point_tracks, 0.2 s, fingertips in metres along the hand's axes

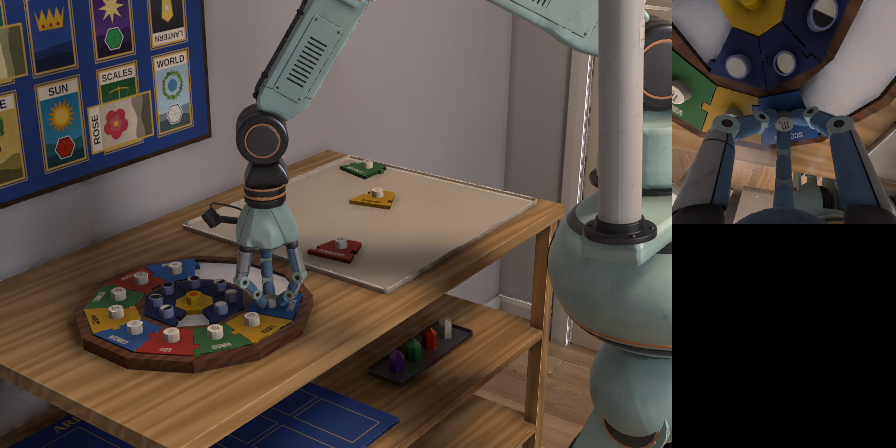R -97 107 1530, 3 93 37, 77 -25 59, 17, tips 0 -16 145, 14 8 145, -14 8 145. Base. Camera 707, -1 -93 -37
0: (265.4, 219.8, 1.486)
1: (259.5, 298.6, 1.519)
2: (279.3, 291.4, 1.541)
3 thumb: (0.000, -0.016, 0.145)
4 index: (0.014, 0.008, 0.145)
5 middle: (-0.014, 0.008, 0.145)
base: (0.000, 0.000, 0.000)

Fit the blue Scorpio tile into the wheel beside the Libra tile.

0: (264.8, 219.6, 1.486)
1: (259.5, 298.6, 1.519)
2: (279.3, 291.3, 1.540)
3 thumb: (0.000, -0.018, 0.145)
4 index: (0.015, 0.009, 0.145)
5 middle: (-0.015, 0.008, 0.145)
